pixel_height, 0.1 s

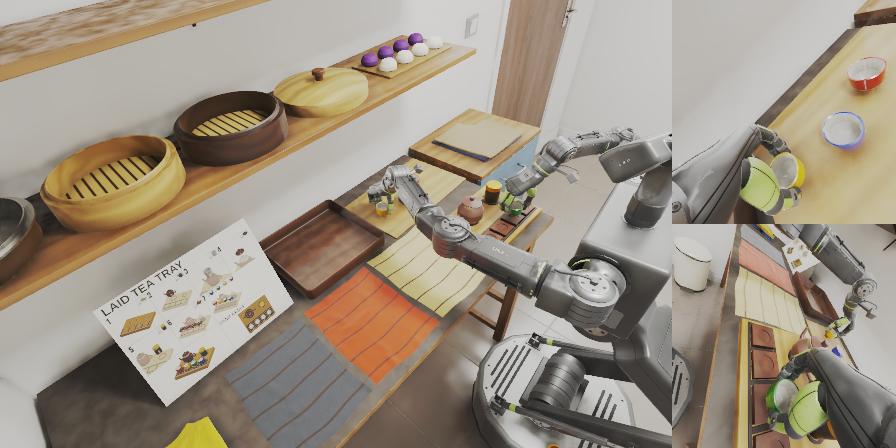R 501 860 986, -2 100 4, -99 -1 -17, 42, tips 15 17 124, 23 72 125, 6 75 125, -10 43 56, -22 42 51. L 78 897 1094, 0 100 -1, 53 -1 -85, 43, tips 15 -16 124, 23 -74 125, 7 -75 125, -10 -42 56, -22 -41 51. Base. Camera 939, -7 66 75, 99 11 0

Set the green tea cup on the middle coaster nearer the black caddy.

R515209076503500501485t500515497i499494499m500492498r500500500l500500501 L383206043500500500485t501486498i499508499m500508498r500500500l500500500 B500500500
